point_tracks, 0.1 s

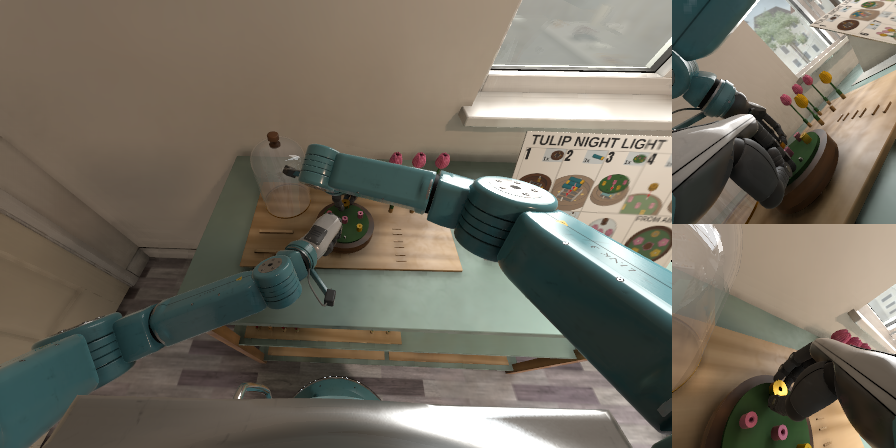R 24 -55 642, 0 59 81, 61 -64 47, 17, tips 15 30 124, 23 62 125, 6 62 125. L 3 25 596, 25 11 96, -37 93 -1, 0, tips 21 -44 80, 18 -44 123, 6 -43 74. Base. Camera 548, 0 -59 -80
0: (346.0, 166.1, 0.546)
1: (339.9, 206.1, 0.634)
2: (348.2, 197.7, 0.651)
3: (0.015, 0.030, 0.124)
4: (0.023, 0.062, 0.125)
5: (0.006, 0.062, 0.125)
10: (321.2, 229.4, 0.480)
11: (334.6, 237.2, 0.596)
12: (337.7, 229.6, 0.596)
13: (0.021, -0.044, 0.080)
14: (0.018, -0.044, 0.123)
15: (0.006, -0.043, 0.074)
base: (0.000, 0.000, 0.000)

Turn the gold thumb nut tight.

0: (345.8, 166.1, 0.546)
1: (341.4, 204.2, 0.638)
2: (347.0, 199.6, 0.647)
3: (0.018, 0.052, 0.117)
4: (0.022, 0.052, 0.122)
5: (0.005, 0.053, 0.122)
10: (320.9, 232.1, 0.489)
11: (333.4, 240.1, 0.604)
12: (336.5, 232.5, 0.605)
13: (0.021, -0.045, 0.080)
14: (0.020, -0.033, 0.117)
15: (0.007, -0.043, 0.075)
